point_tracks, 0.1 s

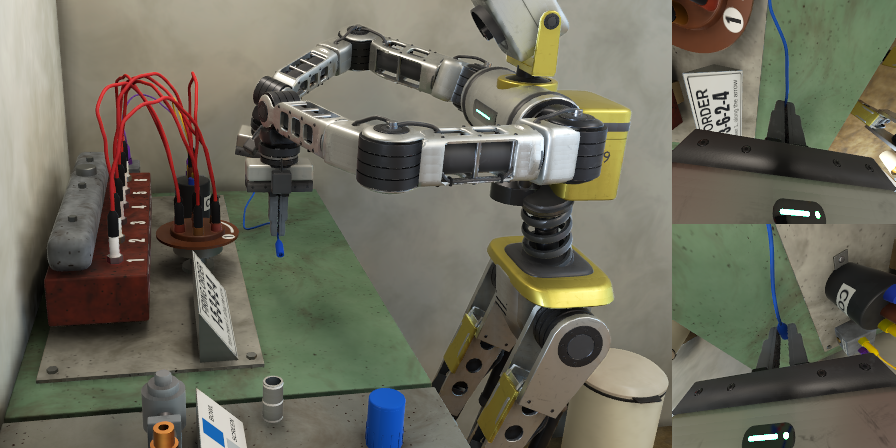R -162 -83 1610, -18 81 56, -98 -19 -5, 12. L -102 7 1335, -5 93 35, 98 -2 19, 2. Base. Camera 608, 4 -93 -35
0: (265.6, 133.6, 1.543)
1: (265.4, 185.0, 1.611)
2: (250.3, 182.0, 1.609)
10: (278.2, 160.7, 1.293)
11: (282.8, 226.9, 1.337)
12: (270.2, 227.1, 1.333)
base: (0.000, 0.000, 0.000)

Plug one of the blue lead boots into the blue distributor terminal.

0: (263.4, 123.9, 1.543)
1: (258.0, 178.4, 1.597)
2: (248.6, 175.9, 1.597)
10: (275.5, 151.0, 1.276)
11: (278.4, 214.4, 1.335)
12: (267.0, 214.6, 1.331)
